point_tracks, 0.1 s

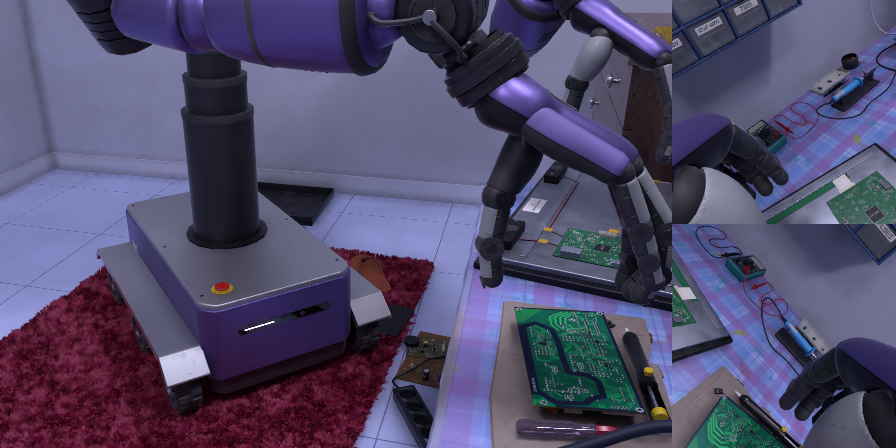R 266 57 811, 0 96 27, 99 4 -14, 131, tips 26 3 218, 37 160 220, 7 161 219, -22 162 213, -48 164 188. L 467 -140 1144, -10 97 22, -84 -20 51, 134, tips 26 -2 218, 37 -162 220, 7 -162 219, -22 -164 213, -49 -165 187. Camera 506, -1 -92 -40
0: (569.2, 171.7, 0.778)
1: (494.5, 267.8, 0.821)
2: (626.1, 274.2, 0.801)
3: (0.026, 0.003, 0.218)
4: (0.037, 0.160, 0.220)
5: (0.007, 0.161, 0.219)
6: (-0.022, 0.162, 0.213)
7: (-0.048, 0.164, 0.188)
10: (627.9, 66.6, 1.118)
11: (567.6, 133.6, 1.183)
12: (663.7, 146.3, 1.105)
13: (0.026, -0.002, 0.218)
14: (0.037, -0.162, 0.220)
15: (0.007, -0.162, 0.219)
16: (-0.022, -0.164, 0.213)
17: (-0.049, -0.165, 0.187)

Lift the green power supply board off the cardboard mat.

0: (566.9, 187.9, 0.785)
1: (492.7, 282.1, 0.828)
2: (622.9, 289.2, 0.808)
3: (0.026, 0.004, 0.218)
10: (626.2, 78.7, 1.126)
11: (566.3, 144.5, 1.191)
12: (661.8, 157.9, 1.113)
13: (0.027, -0.002, 0.218)
15: (0.007, -0.163, 0.219)
16: (-0.022, -0.163, 0.213)
17: (-0.048, -0.165, 0.188)
